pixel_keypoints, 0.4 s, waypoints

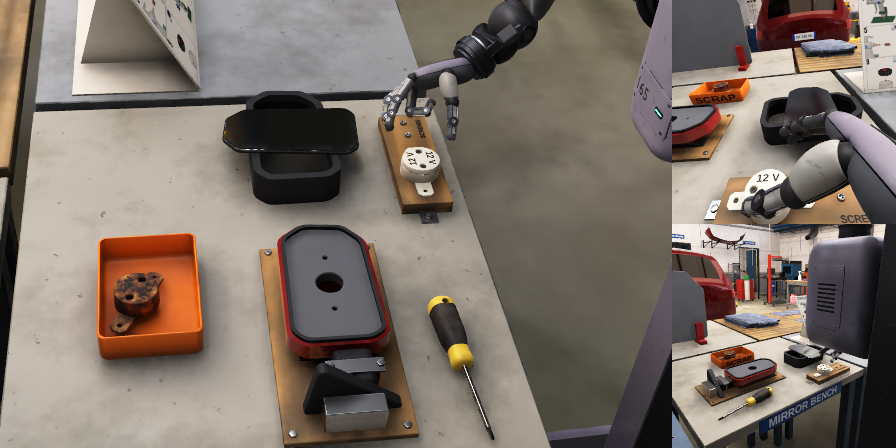R 116 -133 1483, -21 95 -22, -97 -19 13, 72, tips 13 -3 105, 20 82 106, 5 82 105, -9 34 55. Base. Camera 969, 6 -74 -67

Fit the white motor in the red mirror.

R605239509621366509559350508t500500500i500500500m500500500r500500500
